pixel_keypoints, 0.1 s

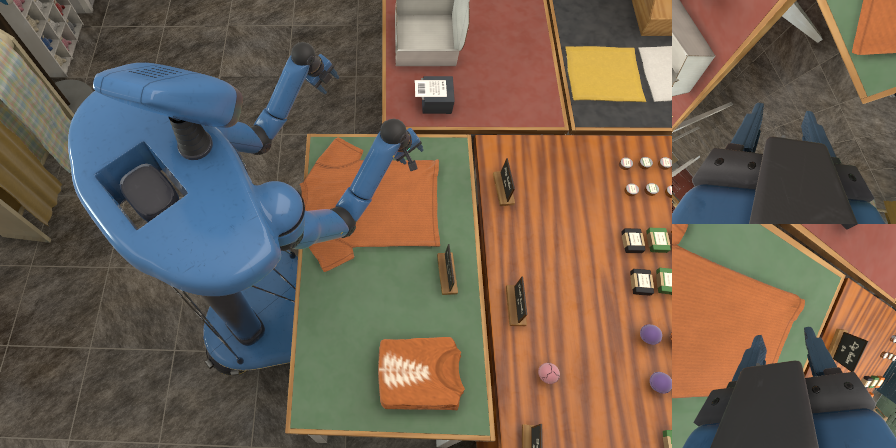R 244 -229 1783, 35 16 92, 78 -59 -20, 57. L -26 -495 1924, 35 15 93, -65 75 12, 57. Base. Camera 1699, -5 -43 -90

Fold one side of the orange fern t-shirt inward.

R565376503563404504586383501 L480270501486305500500278501
